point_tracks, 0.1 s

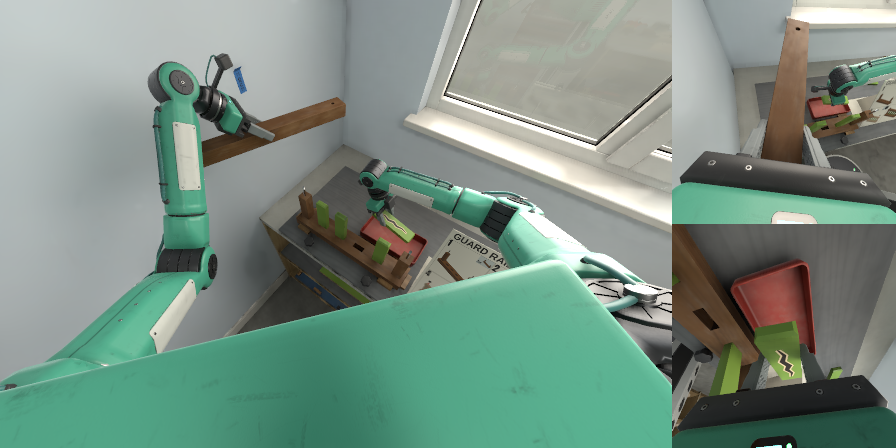R 192 -21 843, 35 65 67, 66 -68 31, 43. L -192 -253 605, 60 7 80, 53 71 -46, 48. Base. Camera 1624, 0 -55 -84
0: (379.0, 193.7, 0.762)
1: (380.9, 223.0, 0.833)
2: (390.9, 211.7, 0.853)
10: (219.0, 107.8, 0.510)
11: (268.8, 136.0, 0.590)
12: (259.2, 123.0, 0.621)
base: (0.000, 0.000, 0.000)

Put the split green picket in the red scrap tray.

0: (380.6, 201.0, 0.810)
1: (386.8, 229.4, 0.864)
2: (393.9, 220.2, 0.886)
10: (218.6, 107.5, 0.509)
11: (267.8, 134.7, 0.591)
12: (259.6, 123.6, 0.618)
